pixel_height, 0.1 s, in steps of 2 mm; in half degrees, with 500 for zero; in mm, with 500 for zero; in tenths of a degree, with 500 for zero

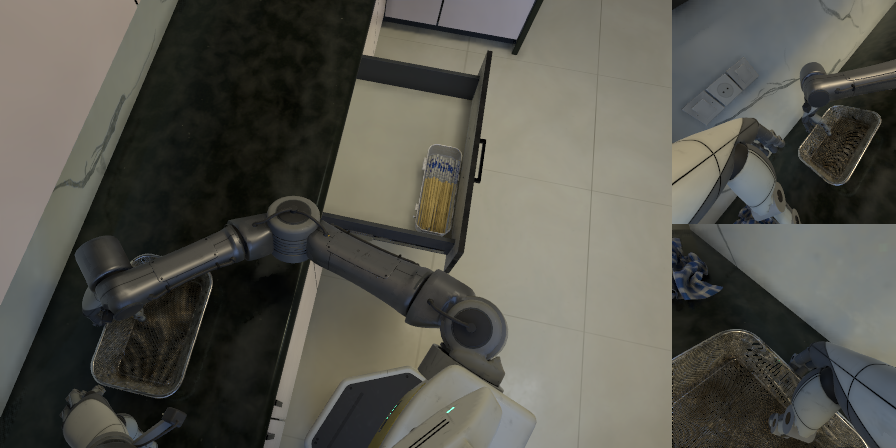R -430 1102 213, 35 92 -16, -94 35 -6, 45, tips 14 24 134, 25 87 136, 6 84 135, -12 84 132. L -324 865 14, 0 100 0, 83 0 -56, 104, tips 9 10 133, 25 -112 135, 6 -113 135, -11 -113 131. Base. Camera 2004, 0 93 36, 100 0 0

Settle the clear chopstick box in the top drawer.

R115313465500500500499t500500500i500500500m500500500r500500499 L123418569 B500500500
